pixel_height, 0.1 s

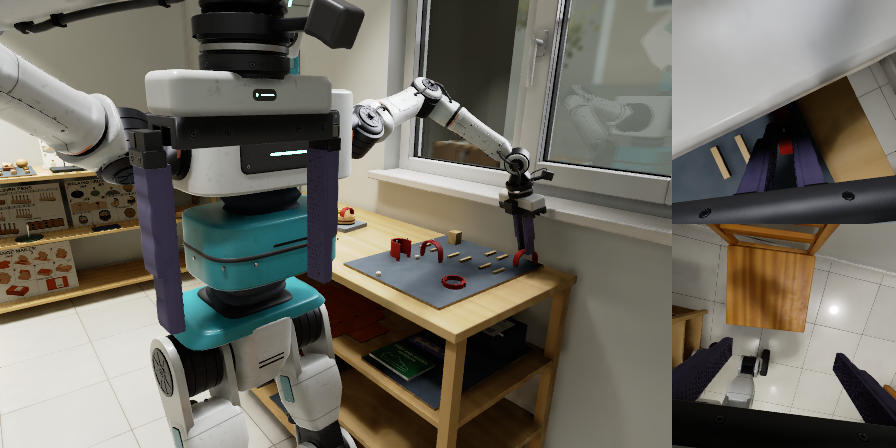R -65 153 340, 0 100 0, -74 0 -67, 128. L 543 413 1205, 25 96 9, 34 0 -94, 17. Base. Camera 472, 0 28 96, 100 -1 0

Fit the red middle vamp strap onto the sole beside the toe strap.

R253286320 L525245065500500500483
